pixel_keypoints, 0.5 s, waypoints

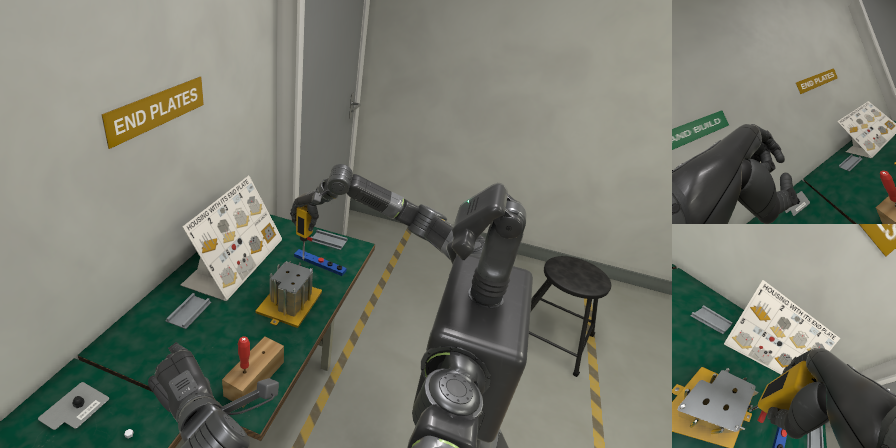R -104 2 1542, -9 84 54, -87 -33 37, 35, tips 17 22 124, 19 72 125, 3 72 125, -13 67 122, -28 68 109. L -262 263 838, -28 28 92, 55 83 -9, 7, tips 18 -31 106, 18 -63 108, 6 -44 74, -10 -40 66, -21 -39 60. Base. Camera 1138, 7 -84 -54

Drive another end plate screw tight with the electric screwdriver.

R479460498481511498471503497t499542482i500473491m501486495r501493498l500500500 L351720500356729500348710500t500500500i500501500m500500500r500501499l500500500 B500500500
